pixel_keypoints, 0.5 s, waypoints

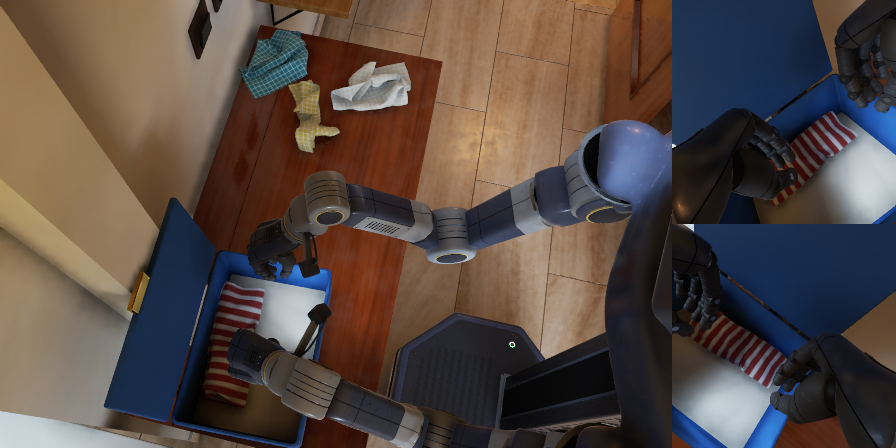R -107 90 1090, 10 55 83, -100 3 9, 6, tips 15 36 125, 21 57 125, 4 58 126, -12 58 122, -27 60 110. L -131 213 1040, 2 18 98, 93 35 -9, 6, tips 15 -36 125, 21 -57 125, 4 -58 125, -13 -58 121, -27 -60 109. Base. Camera 1233, 2 -37 -93

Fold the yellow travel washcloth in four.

R428520501448570500434571500t501500499i500500500m500500500r500500500l500501500 L414680500434683500417673500t500500500i500500500m500500500r500500501l500500500 B500365500
